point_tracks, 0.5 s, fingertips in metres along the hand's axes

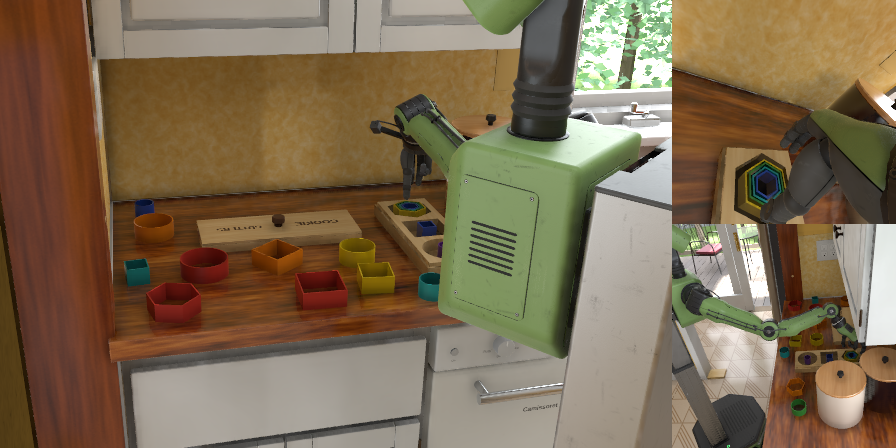R 168 -85 1792, -4 91 40, 28 -38 88, 75, tips 15 2 124, 24 91 126, 7 92 126, -10 40 66. Base. Camera 710, 2 -92 -39
0: (414.1, 133.8, 1.743)
1: (405.8, 192.6, 1.750)
2: (414.1, 178.2, 1.834)
3 thumb: (0.015, 0.002, 0.124)
4 index: (0.024, 0.091, 0.126)
5 middle: (0.007, 0.092, 0.126)
6 ring: (-0.010, 0.040, 0.066)
base: (0.000, 0.000, 0.000)

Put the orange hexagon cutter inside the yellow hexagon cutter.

0: (413.2, 133.4, 1.745)
1: (405.0, 192.2, 1.751)
2: (413.4, 177.8, 1.836)
4 index: (0.024, 0.092, 0.126)
5 middle: (0.006, 0.092, 0.126)
base: (-0.006, 0.000, 0.001)
